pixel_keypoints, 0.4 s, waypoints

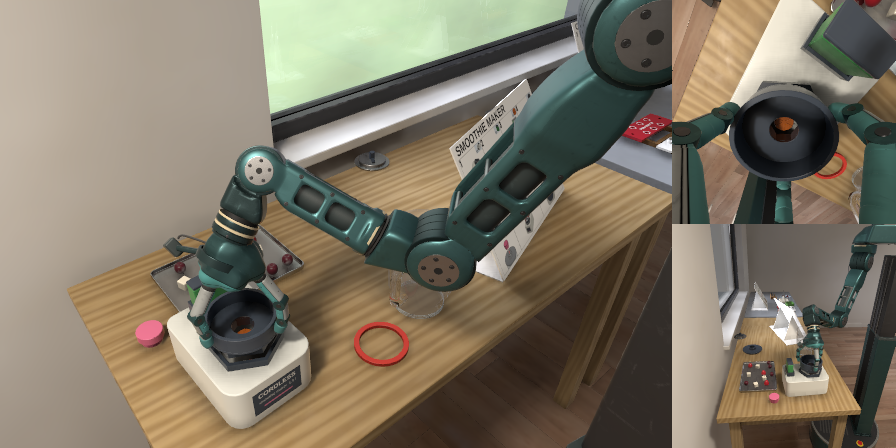R -145 143 813, 2 80 60, 72 -43 55, 106, tips 0 -62 153, 53 31 153, -53 30 153. Base. Camera 742, -2 -81 -59

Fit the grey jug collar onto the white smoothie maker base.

R397561513377677518435620507t500511500i478490499m521490499 B500500500
